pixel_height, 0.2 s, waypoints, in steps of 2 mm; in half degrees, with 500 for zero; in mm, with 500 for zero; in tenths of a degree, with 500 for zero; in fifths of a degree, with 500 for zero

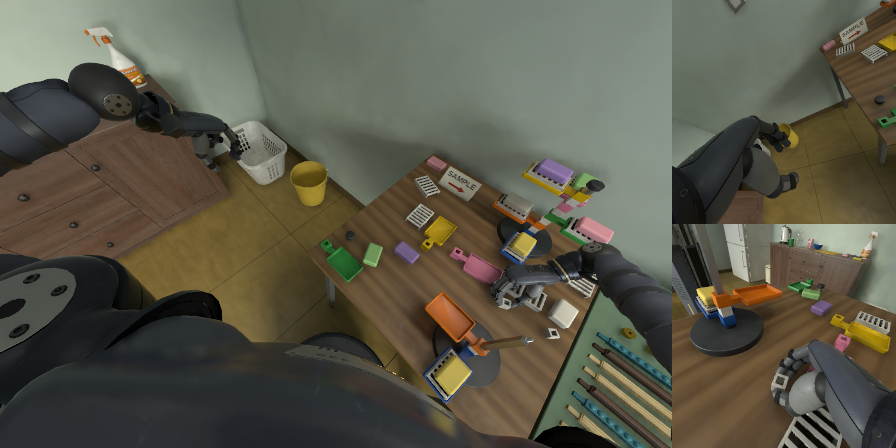R 479 648 155, -19 86 -46, -92 0 38, 17, tips 15 32 124, 23 64 125, 6 64 125, -10 41 58, -22 40 52. L -263 367 414, 0 100 0, -54 0 -84, 39, tips 15 -20 124, 24 -74 126, 6 -73 125, -10 -40 66, -21 -39 59. Base. Head 18 57. Camera 1467, 0 84 54, 100 0 0

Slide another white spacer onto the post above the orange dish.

R506300412500500500485t501513495i499493499m500493498r500500499l500500500 L224160550500500500499t500500500i500501500m500500500r500500500l499500500 B500500500
